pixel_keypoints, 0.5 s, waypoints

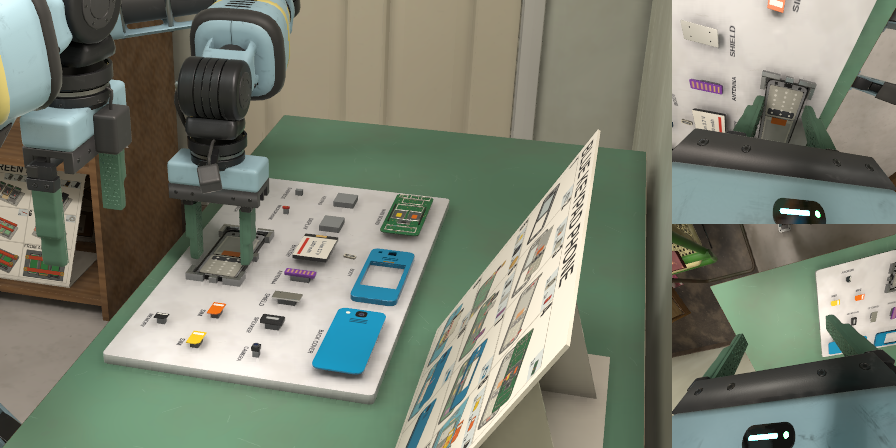R -228 -1 1023, -1 90 44, 25 -42 87, 110. L -140 32 1371, -1 90 44, -97 -11 21, 53. Base. Camera 1468, 1 -90 -44

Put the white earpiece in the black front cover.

R239311500 L399382499390514498415523499 B500500500
